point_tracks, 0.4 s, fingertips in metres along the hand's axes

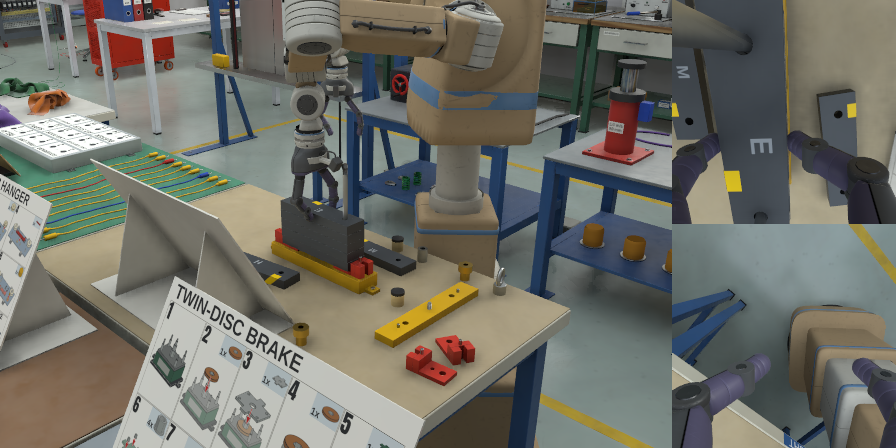R 3 -260 1986, 1 91 40, 100 1 -6, 64, tips 0 -19 146, 0 62 147. L -48 -22 1472, 3 91 40, -70 30 -64, 48, tips 0 9 145, 0 -55 148. Base. Camera 1510, -1 -91 -40
0: (335.7, 86.4, 1.938)
1: (321.1, 129.2, 1.989)
2: (351.4, 129.4, 1.984)
3 thumb: (0.000, -0.019, 0.146)
4 index: (0.000, 0.062, 0.147)
10: (309.4, 156.6, 1.423)
11: (299.6, 217.0, 1.450)
12: (323.5, 207.3, 1.494)
13 thumb: (0.000, 0.009, 0.145)
14 index: (0.000, -0.055, 0.148)
base: (0.000, 0.000, 0.000)

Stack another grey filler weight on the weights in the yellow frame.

10: (310.0, 157.3, 1.425)
11: (296.3, 219.4, 1.444)
12: (328.0, 206.6, 1.502)
13 thumb: (0.000, 0.020, 0.145)
14 index: (0.000, -0.064, 0.146)
